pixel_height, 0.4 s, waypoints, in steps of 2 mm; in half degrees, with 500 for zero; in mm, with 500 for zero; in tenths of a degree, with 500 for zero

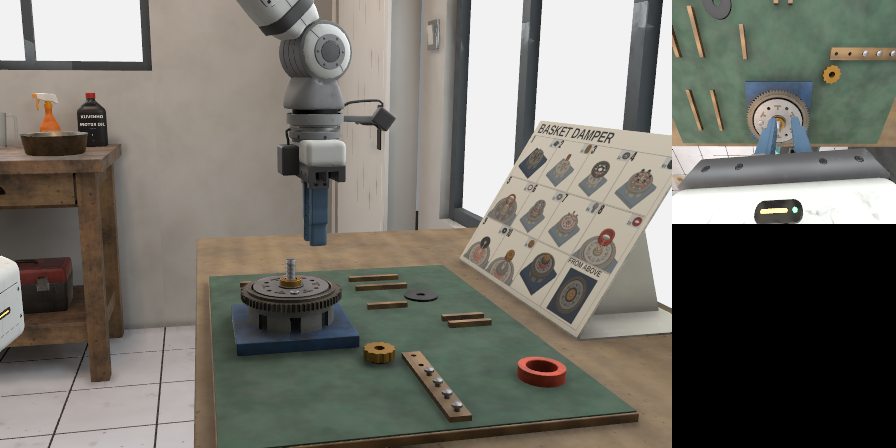R -26 189 840, 0 100 0, 28 0 -96, 20. Base. Camera 1155, 0 21 98, 100 0 0

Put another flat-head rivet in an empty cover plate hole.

R358266469500449500500 B500500500
